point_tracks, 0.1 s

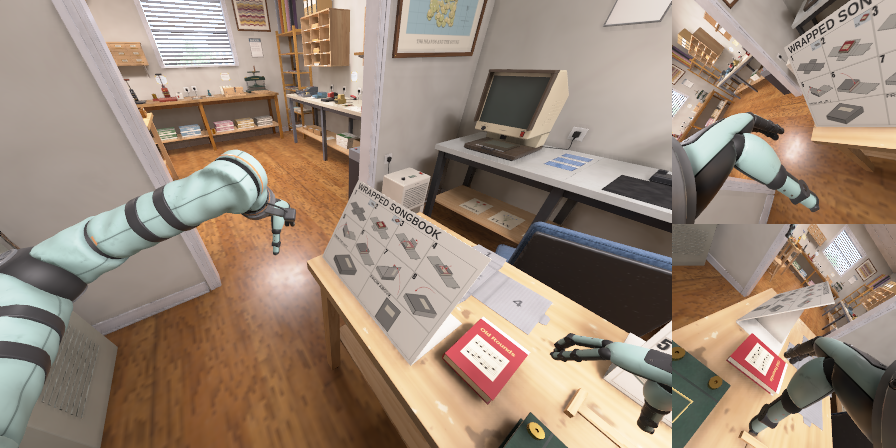R 385 237 329, 0 79 61, -47 -54 70, 81, tips 13 -10 103, 18 89 104, 3 90 105. L -118 26 506, 2 81 59, -14 58 -80, 81, tips 13 10 103, 18 -89 104, 3 -89 105. Base. Camera 573, -2 -81 -59
0: (672.2, 347.7, 0.255)
1: (646.4, 424.5, 0.294)
2: (557.3, 352.1, 0.364)
3: (0.013, -0.010, 0.103)
4: (0.018, 0.089, 0.104)
5: (0.003, 0.090, 0.105)
10: (273.1, 186.3, 0.435)
11: (274.9, 249.6, 0.465)
12: (289.4, 221.6, 0.546)
13: (0.013, 0.010, 0.103)
14: (0.018, -0.089, 0.104)
15: (0.003, -0.089, 0.105)
base: (0.000, 0.000, 0.000)

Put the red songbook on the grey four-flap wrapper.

0: (671.9, 348.1, 0.254)
1: (646.0, 425.0, 0.293)
2: (556.7, 352.3, 0.363)
10: (271.9, 186.5, 0.434)
11: (273.9, 249.8, 0.465)
12: (288.6, 221.6, 0.545)
base: (0.038, 0.018, 0.070)
